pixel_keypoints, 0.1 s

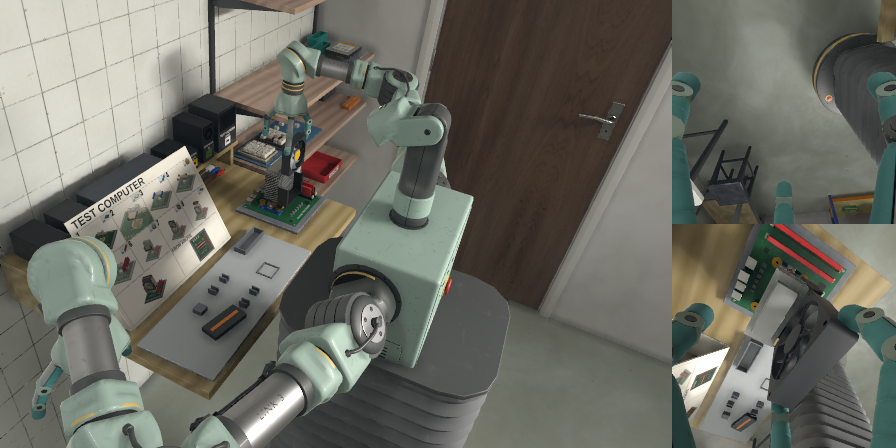R -138 -241 1553, -14 79 60, 91 34 -24, 112, tips 0 -71 146, 54 26 148, -54 26 148. L -337 244 782, -11 79 60, 9 -59 80, 142, tips 0 82 147, 71 -41 147, -71 -41 147. Base. Camera 1011, 12 -79 -60

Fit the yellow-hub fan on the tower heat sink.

R455318501433366500470384502t500500500i480496500m520497500 L254668500290685500241827500 B500500500
